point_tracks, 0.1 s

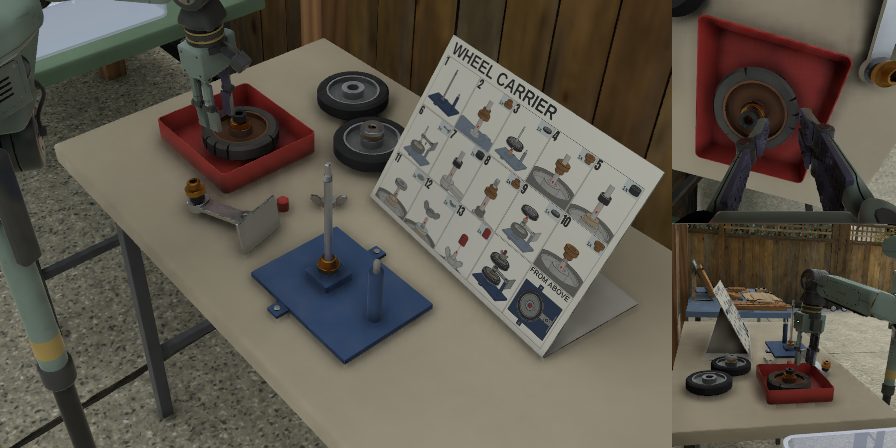R -203 -195 1468, 5 72 69, -59 58 -57, 36. Base. Camera 915, 0 -75 -66
0: (207.4, 51.3, 1.385)
1: (228.4, 102.9, 1.484)
2: (207.1, 119.1, 1.452)
base: (0.000, 0.000, 0.000)

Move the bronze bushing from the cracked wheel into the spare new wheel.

0: (217.4, 41.0, 1.394)
1: (238.3, 92.5, 1.496)
2: (212.1, 111.0, 1.456)
